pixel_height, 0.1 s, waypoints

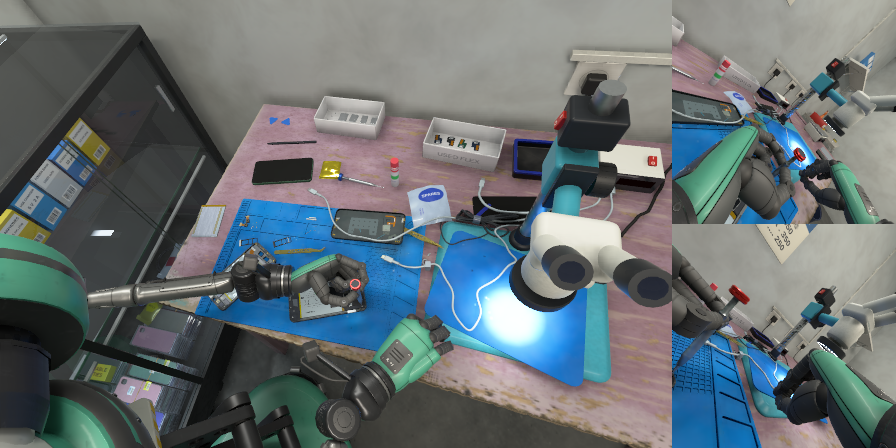R 61 644 171, 49 79 37, 56 -61 56, 0, tips 13 40 123, 21 48 125, 4 50 125, -12 51 122, -28 53 109. L -45 613 226, 78 12 -61, -61 -1 -79, 0, tips 19 -38 105, 20 -54 107, 7 -45 63, -10 -43 56, -22 -41 51. Camera 694, -13 84 52, 99 15 0

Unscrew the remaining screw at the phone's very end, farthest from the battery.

R426328050500500500501t502504500i500502500m500500500r500500500l500501500 L363294079499485499500t502485491i502515489m500501501r500500500l501500501
